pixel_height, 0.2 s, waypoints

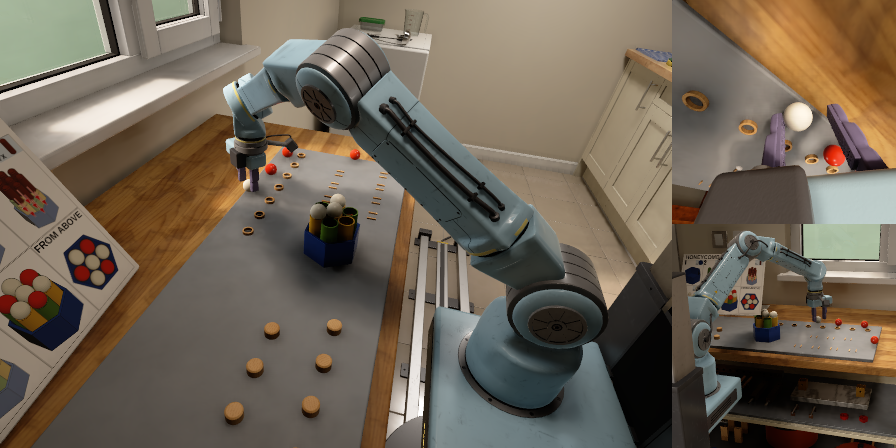R -151 459 764, 0 100 1, -65 -1 76, 43. Base. Camera 495, 5 59 81, 100 -8 0

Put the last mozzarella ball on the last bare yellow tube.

R252184036501500500483 B500500500
